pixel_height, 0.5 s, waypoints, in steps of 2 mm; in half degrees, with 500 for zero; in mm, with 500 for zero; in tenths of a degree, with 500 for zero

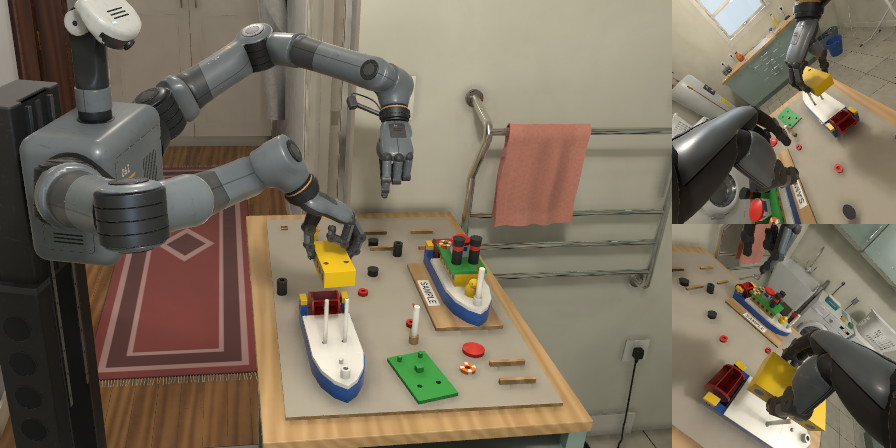R 15 636 1236, -1 100 0, 97 0 23, 52, tips 16 12 124, 27 81 124, 6 81 124, -13 42 57. L 132 581 1435, -2 100 -1, -13 0 99, 19, tips 16 -22 124, 26 -71 125, 6 -44 75, -13 -40 66. Base. Camera 1711, 2 42 91, 100 -4 0

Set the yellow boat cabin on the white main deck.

R331266525499506500485t504525496i499488499m500487497r500501499 L386185565500500500501t500501500i500500500m500500500r500500500 B500500500
